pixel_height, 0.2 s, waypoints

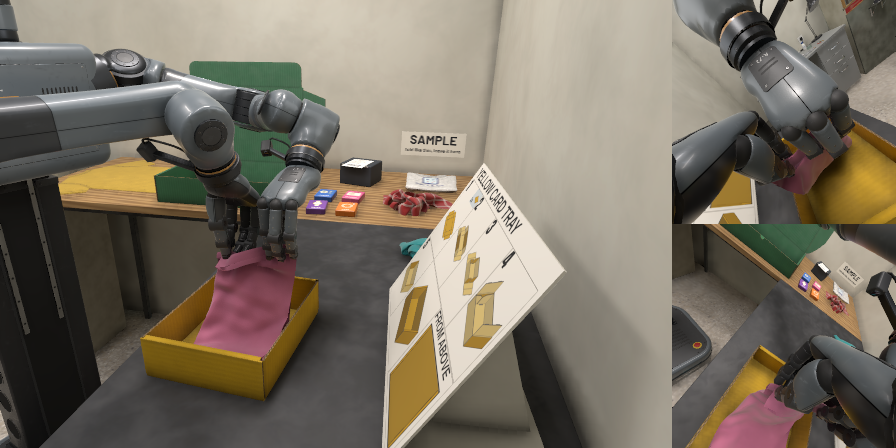R -172 300 674, -6 98 -17, 31 18 93, 0, tips 16 39 123, 24 54 125, 6 55 125, -13 49 121. L -91 292 656, -6 98 -17, 29 18 94, 0, tips 16 -37 125, 24 -53 126, 6 -52 126, -13 -47 121. Base. Camera 444, 0 35 93, 100 -1 0

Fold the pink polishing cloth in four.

R229249140500496500500t502509497i499493498m500497499r500500499 L277247151500496500500t502483494i499512496m500507497r500500500 B500500500
